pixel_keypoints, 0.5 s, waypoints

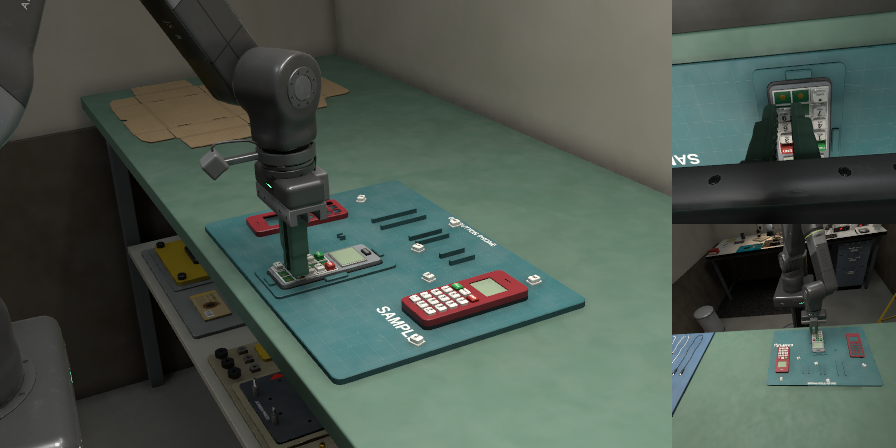R -49 47 1064, 6 91 41, -42 -35 84, 12. Base. Camera 507, -6 -91 -40

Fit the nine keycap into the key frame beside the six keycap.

R452425502467572496453550507 B500500500
